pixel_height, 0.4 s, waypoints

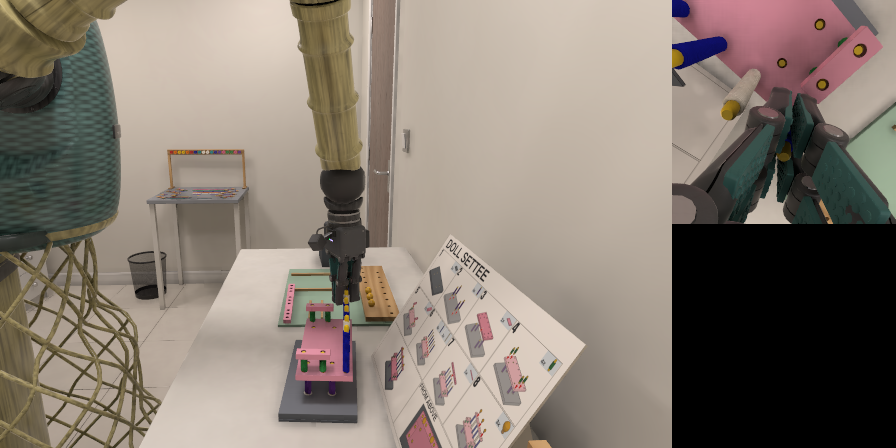R 21 355 822, 3 100 0, -45 2 90, 3. Base. Camera 493, 0 25 97, 100 0 0

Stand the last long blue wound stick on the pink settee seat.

R346293138501522504498
